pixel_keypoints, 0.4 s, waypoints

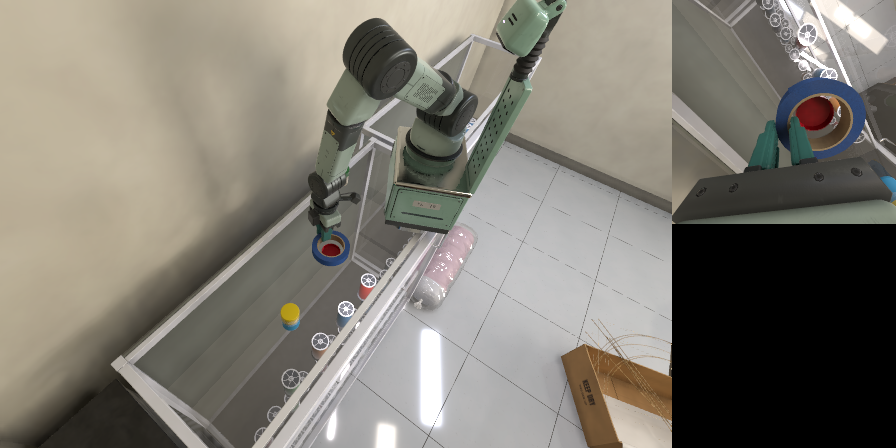R -37 29 1024, -7 62 78, 50 70 -51, 19. Camera 870, 7 -62 -78

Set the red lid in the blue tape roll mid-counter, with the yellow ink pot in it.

R489481515485515509488522518
